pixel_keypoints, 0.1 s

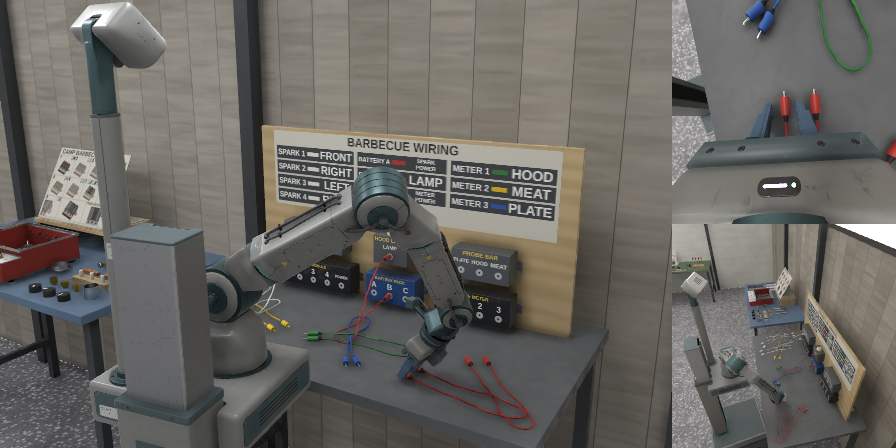R 167 339 1576, -38 72 58, 68 -21 70, 32. Camera 773, -2 -96 -27

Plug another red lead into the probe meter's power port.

R593672503563726503576714502
